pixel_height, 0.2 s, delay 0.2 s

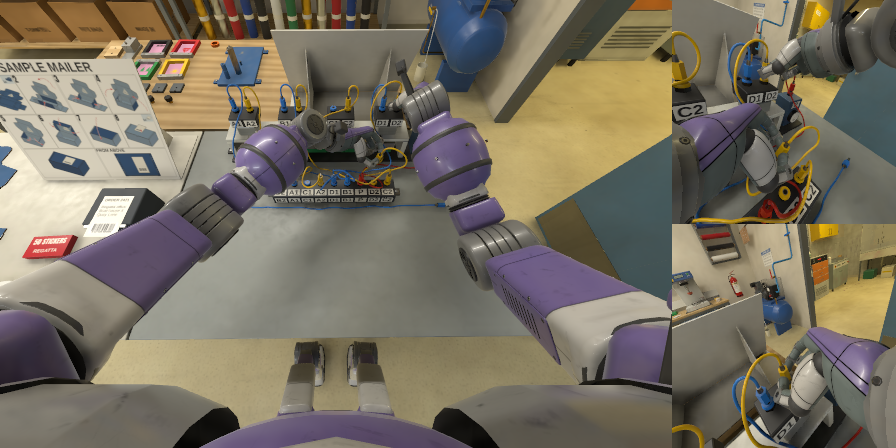R 164 394 572, -42 68 61, 81 -2 58, 2, tips 18 35 107, 19 58 108, 7 45 62, -11 44 56. L 120 465 429, 65 68 -34, -46 0 -89, 1, tips 16 -35 106, 19 -58 109, 6 -45 63, -10 -43 55. Base. Head 0 63. Camera 559, 0 89 45, 100 0 0

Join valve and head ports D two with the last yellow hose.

R394104158499500500498t503526482i505477482m500500500r500500500 L379173077493500488499t501492497i501507496m500500500r500501501 E500499
